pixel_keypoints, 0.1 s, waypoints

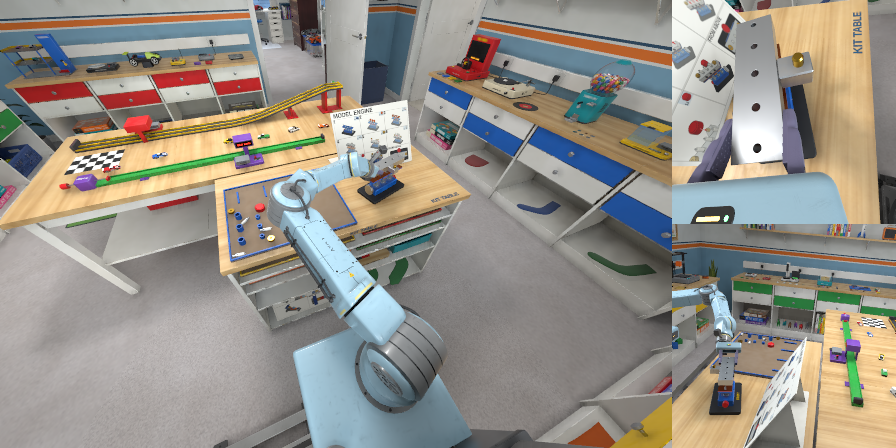R 183 -219 935, 68 -6 73, 62 59 -52, 51. Base. Camera 695, 0 -66 -75

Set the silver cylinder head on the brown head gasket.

R526416502537417498548427505 B500500500
